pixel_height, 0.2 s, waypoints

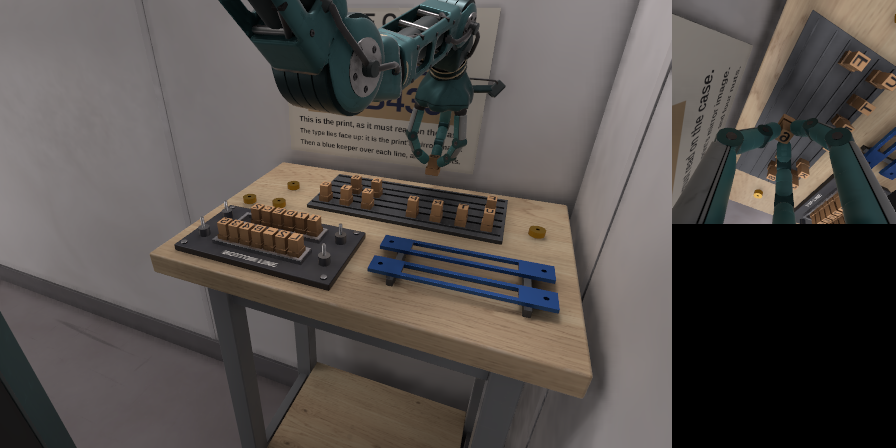R 180 262 710, -2 100 7, -43 5 -90, 16, tips 0 -13 152, 15 9 153, -15 9 153. Base. Camera 354, -1 50 87, 100 1 0

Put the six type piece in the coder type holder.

R410155096500474500485t500505497i486493493m514492493 B500500500
